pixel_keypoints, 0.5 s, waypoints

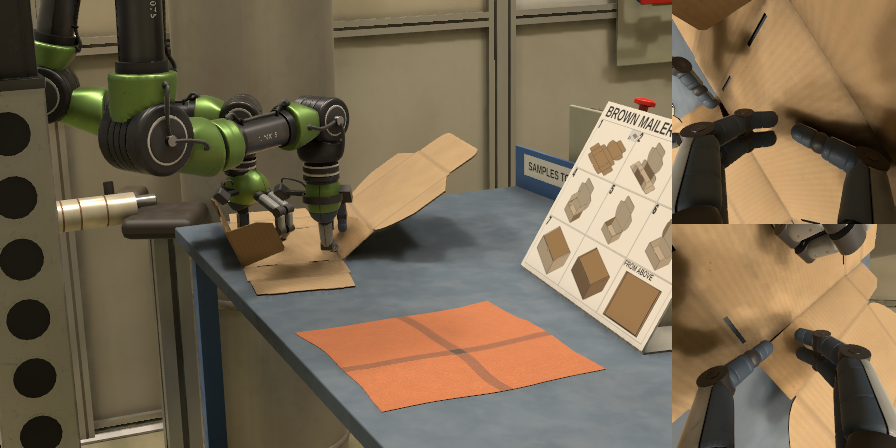R -3 18 1934, 14 58 80, 11 -81 57, 24, tips 0 -21 145, 12 20 147, -12 20 147. L -107 38 1995, 48 87 -10, -66 43 61, 13, tips 0 16 129, 12 -14 130, -12 -14 131. Base. Camera 536, -4 -97 -25

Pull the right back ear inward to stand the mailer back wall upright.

R487452500496532499498497501t500500500i500500500m500501500 L408447500432541502446526499t500509504i500499500m500499500 B500500500
